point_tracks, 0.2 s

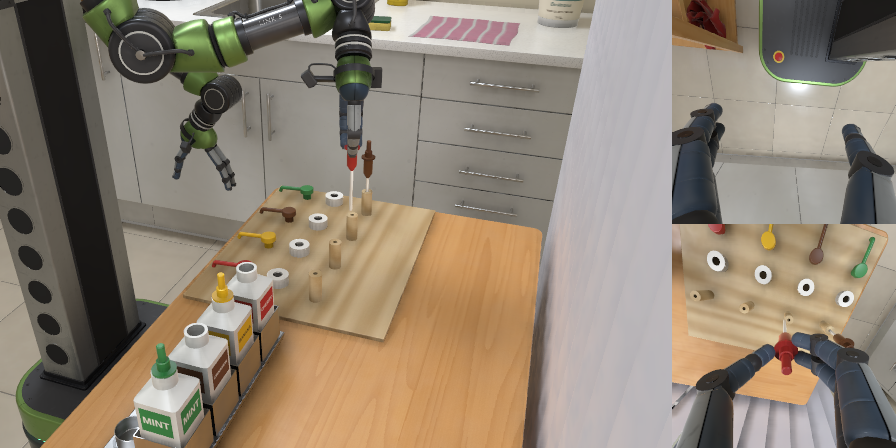R 27 -136 1087, -1 86 51, -3 -51 86, 19, tips 0 -18 144, 12 17 146, -12 18 146. L -328 -113 1568, -1 86 50, -95 -17 27, 126, tips 0 75 145, 12 -74 147, -12 -74 147. Base. Camera 1394, 1 -86 -50
0: (352.5, 74.7, 1.027)
1: (351.5, 147.9, 1.071)
2: (350.3, 138.9, 1.104)
3: (0.000, -0.018, 0.144)
4: (0.012, 0.017, 0.146)
5: (-0.012, 0.018, 0.146)
10: (197.4, 131.9, 1.508)
11: (176.0, 172.9, 1.588)
12: (228.8, 181.8, 1.549)
13: (0.000, 0.075, 0.145)
14: (0.012, -0.074, 0.147)
15: (-0.012, -0.074, 0.147)
base: (0.000, 0.000, 0.000)

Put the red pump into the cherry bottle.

0: (339.3, 70.9, 0.978)
1: (338.4, 146.0, 1.028)
2: (337.9, 140.1, 1.049)
3: (0.000, -0.011, 0.142)
4: (0.012, 0.011, 0.144)
5: (-0.012, 0.012, 0.144)
10: (197.3, 131.9, 1.507)
11: (176.0, 172.9, 1.587)
12: (228.8, 181.9, 1.549)
